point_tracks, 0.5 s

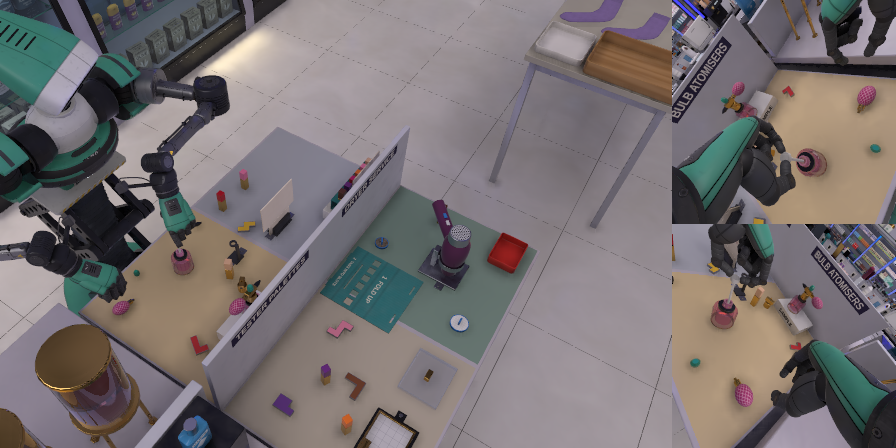R -562 170 1468, -4 62 78, 100 6 0, 11, tips 15 28 125, 15 66 125, 6 43 74, -10 41 66, -21 39 59. L -428 37 1573, -8 54 84, -45 -77 45, 4, tips 18 -33 106, 19 -60 108, 7 -45 63, -10 -43 55, -22 -41 51. Base. Camera 1397, 3 -63 -78
0: (98.3, 263.7, 1.374)
1: (105.3, 290.5, 1.468)
2: (117.8, 291.2, 1.468)
3: (0.015, 0.028, 0.125)
4: (0.015, 0.066, 0.125)
5: (0.006, 0.043, 0.074)
6: (-0.010, 0.041, 0.066)
7: (-0.021, 0.039, 0.059)
10: (168.8, 211.8, 1.472)
11: (174.4, 233.2, 1.578)
12: (177.4, 240.3, 1.567)
13: (0.018, -0.033, 0.106)
14: (0.019, -0.060, 0.108)
15: (0.007, -0.045, 0.063)
16: (-0.010, -0.043, 0.055)
17: (-0.022, -0.041, 0.051)
base: (0.000, 0.000, 0.000)

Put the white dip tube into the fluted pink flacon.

0: (98.2, 263.7, 1.374)
1: (105.4, 290.5, 1.468)
2: (117.6, 291.2, 1.468)
3: (0.015, 0.028, 0.124)
4: (0.015, 0.064, 0.125)
6: (-0.010, 0.040, 0.066)
10: (171.0, 219.4, 1.496)
11: (176.6, 240.6, 1.600)
12: (179.1, 246.3, 1.591)
13: (0.018, -0.038, 0.103)
14: (0.020, -0.051, 0.103)
16: (-0.010, -0.043, 0.056)
17: (-0.021, -0.041, 0.051)
